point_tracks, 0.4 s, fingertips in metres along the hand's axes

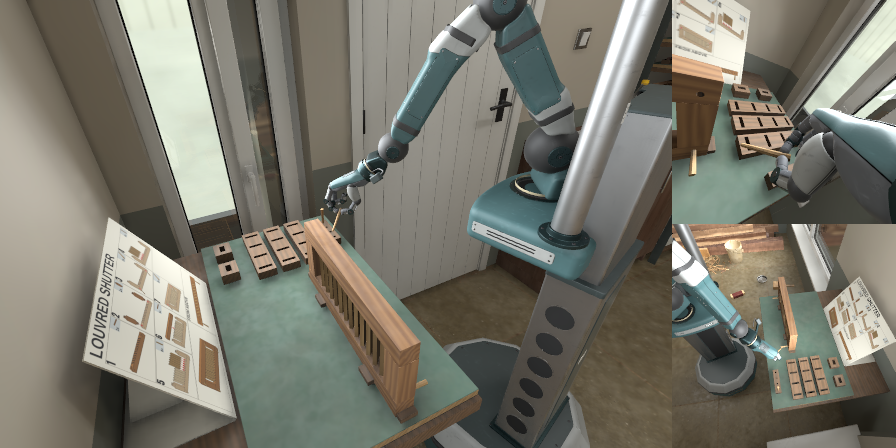R 9 -26 987, -12 91 40, -92 -25 31, 0, tips 17 36 106, 19 55 108, 6 44 63. Base. Camera 649, -5 -85 -53
0: (343.8, 172.0, 0.940)
1: (341.6, 214.5, 0.984)
2: (335.0, 212.8, 0.990)
3 thumb: (0.017, 0.036, 0.106)
4 index: (0.019, 0.055, 0.108)
5 middle: (0.006, 0.044, 0.063)
base: (0.000, 0.000, 0.000)

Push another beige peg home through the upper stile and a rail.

0: (348.2, 172.1, 0.938)
1: (345.3, 216.8, 0.960)
2: (339.1, 215.1, 0.971)
3 thumb: (0.018, 0.040, 0.103)
4 index: (0.020, 0.050, 0.105)
